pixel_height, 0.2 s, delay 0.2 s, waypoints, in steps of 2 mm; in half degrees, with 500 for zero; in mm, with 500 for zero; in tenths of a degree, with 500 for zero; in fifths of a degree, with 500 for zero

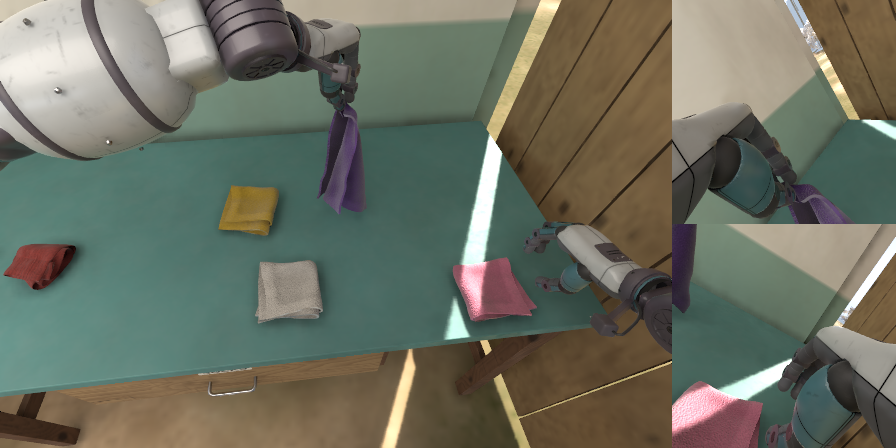R 393 548 335, -10 94 34, -5 -34 94, 45, tips 21 25 153, 30 91 154, 6 90 154. L 12 309 528, 16 94 31, -40 34 -85, 0, tips 20 -46 154, 30 -65 155, 6 -62 154. Base. Head -6 52. Camera 1451, 0 78 62, 100 0 0

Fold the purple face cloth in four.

R506227468499506523501t500500500i500500500m500500500 L343091573501490501500t503479493i499515494m501505498 B499500500 E500500
